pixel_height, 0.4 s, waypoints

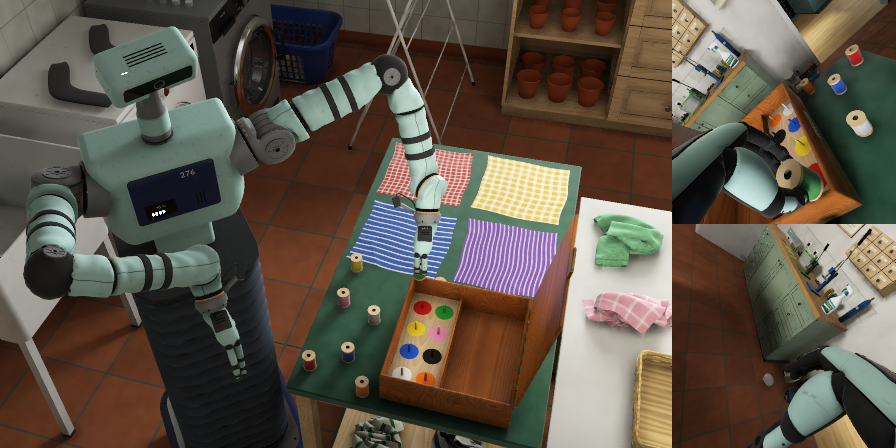R -275 1280 950, 0 100 0, 39 0 -92, 81, tips 13 -10 103, 18 89 104, 3 90 105. L 137 1404 1295, 0 100 0, 9 0 100, 24, tips 13 -19 104, 18 -57 106, 3 -55 104. Base. Camera 1550, -4 69 72, 100 5 0

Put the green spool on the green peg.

R233354270500500500500 L443283140500504500485t502486497i499511497m500502499 B500500500
